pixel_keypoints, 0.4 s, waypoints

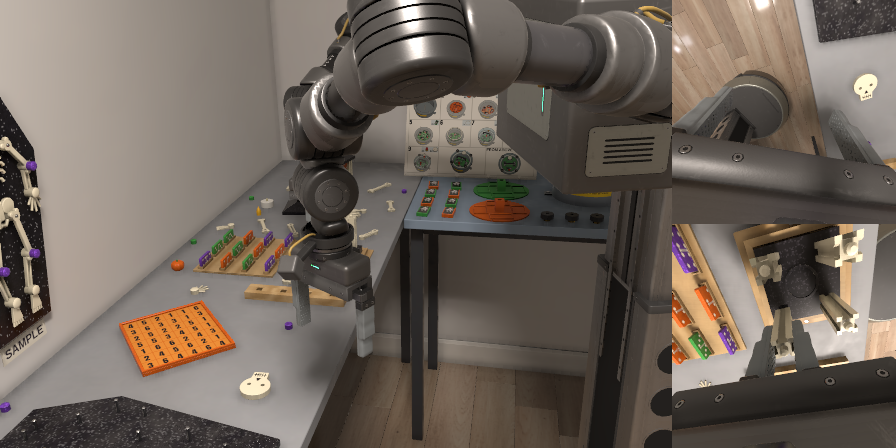R -42 8 1490, 4 93 37, 97 5 -25, 19. L -4 147 895, 5 93 37, -70 -23 67, 110. Base. Camera 655, -5 -93 -37

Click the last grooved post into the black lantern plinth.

R478430501477505499485505502 L491539500 B500500500
